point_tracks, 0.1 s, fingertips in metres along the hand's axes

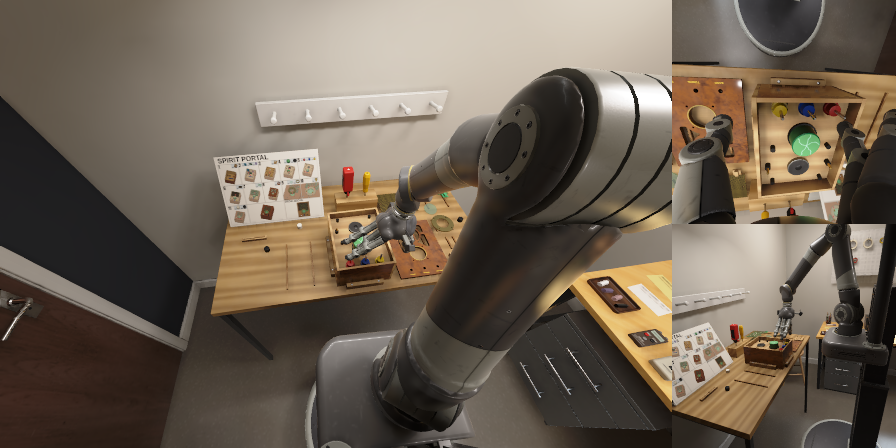R 157 82 772, -13 64 76, -98 3 -20, 147, tips 0 -84 179, 30 125 157, 0 86 180, -30 123 159. Base. Head -5 50. Camera 823, 0 -64 -77
0: (394.6, 224.7, 0.681)
1: (406.2, 246.6, 0.789)
2: (358.3, 249.3, 0.756)
3 thumb: (0.000, -0.084, 0.179)
4 index: (0.030, 0.125, 0.157)
5 middle: (0.000, 0.086, 0.180)
6 ring: (-0.030, 0.123, 0.159)
base: (0.000, 0.000, 0.000)
head: (-0.093, 0.881)

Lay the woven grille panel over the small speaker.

0: (394.6, 224.7, 0.681)
1: (406.9, 246.6, 0.789)
2: (357.5, 249.3, 0.755)
3 thumb: (0.000, -0.094, 0.176)
5 middle: (0.000, 0.091, 0.178)
6 ring: (-0.030, 0.125, 0.157)
head: (-0.094, 0.881)
